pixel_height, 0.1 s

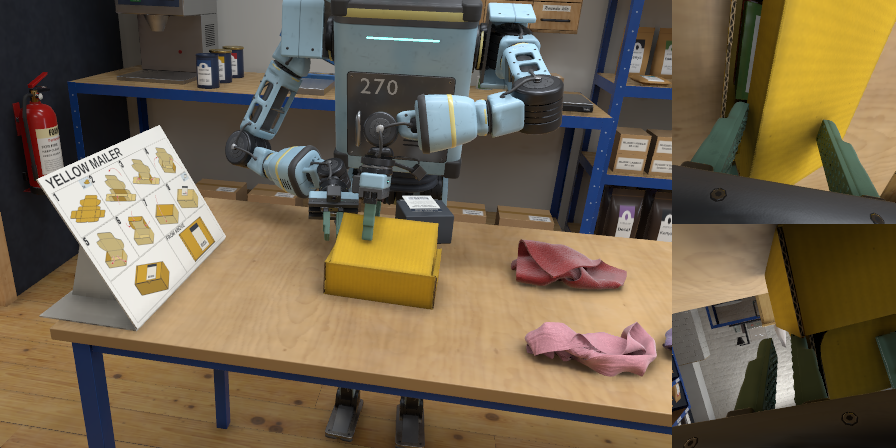R 10 488 1141, 0 31 -95, 100 0 0, 14. L 86 464 1099, -7 96 -26, -22 -27 -94, 58. Base. Camera 571, 1 38 93, 100 -3 0

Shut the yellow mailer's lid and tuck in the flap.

R332236076502500501501 L369232105501500499498 B500500500
